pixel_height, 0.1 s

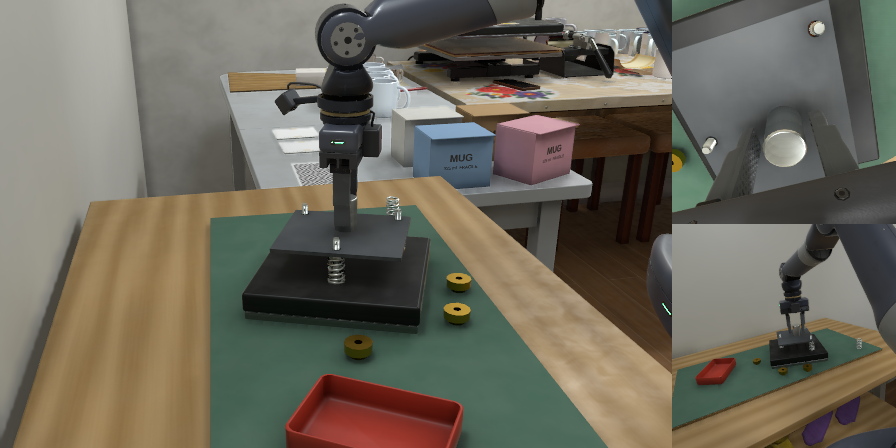R 11 324 868, 0 100 1, 18 -1 98, 44. Base. Camera 444, 0 37 93, 100 0 0

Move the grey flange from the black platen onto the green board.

R345208120500500500460 B500500500
